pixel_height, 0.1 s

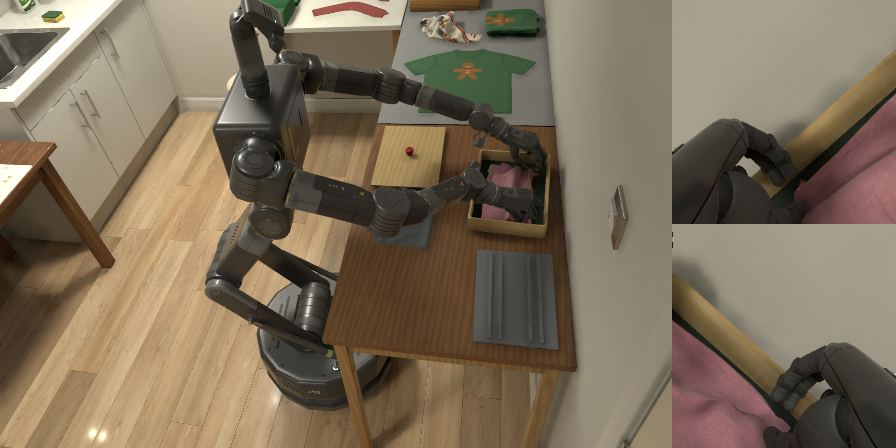R 387 1189 1110, 37 93 -3, 93 -37 -7, 23, tips 15 28 124, 24 66 125, 6 66 125, -10 41 65, -22 39 59. L 448 1187 1312, 33 93 -18, -82 38 44, 22, tips 15 -29 123, 23 -66 125, 6 -66 125, -10 -41 64, -21 -39 60. Base. Camera 1232, -10 72 69, 99 14 0

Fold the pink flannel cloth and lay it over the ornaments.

R526208065500500501501t499499501i500500500m500500500r500499501l501500499 L530161064500501501506t500506501i500500500m500500500r500500501l500500500 B500500500
